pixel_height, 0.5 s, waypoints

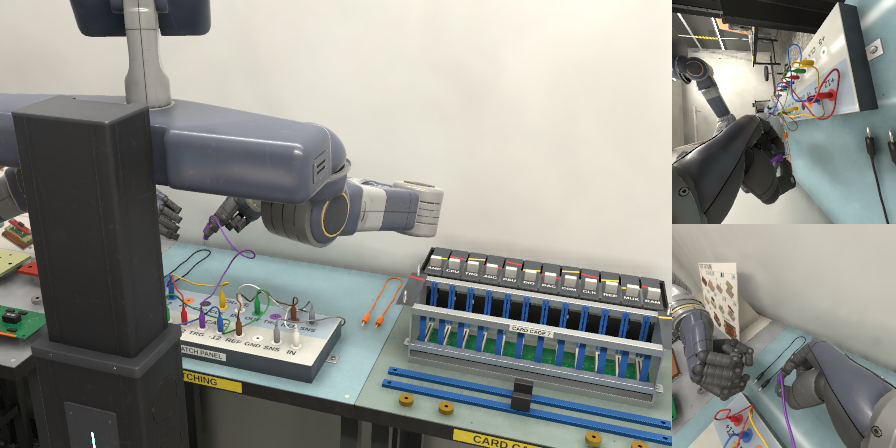R -266 634 1448, -71 68 -20, -14 14 98, 0, tips 13 39 124, 17 58 125, 6 45 63, -10 43 56, -22 42 51. L -334 646 1452, 67 68 29, -40 1 92, 6, tips 17 -32 107, 18 -62 108, 6 -44 74, -10 -40 66, -22 -39 59. Base. Camera 787, 0 39 92, 100 -1 0

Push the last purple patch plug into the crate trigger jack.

R257247173511491477500t505528487i504472486m500500500r500500500l500500500 L167241113469456542501t500500500i501500500m500500499r500500500l500500499
